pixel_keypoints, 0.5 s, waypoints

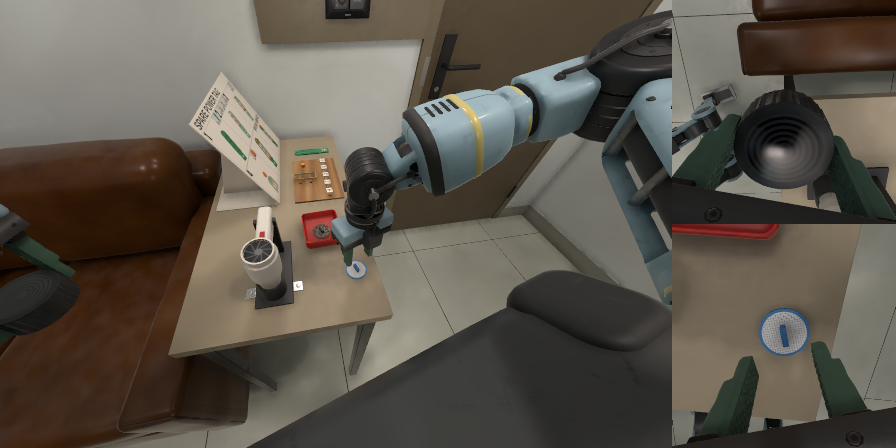R 50 69 500, 0 68 73, 87 -36 34, 44. L -365 88 266, -1 68 74, 10 -73 67, 68. Base. Head -23 48. Camera 1263, 0 -67 -74

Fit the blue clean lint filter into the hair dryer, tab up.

R524508569512563567528552549 L095512502224567490157662515 B500500500
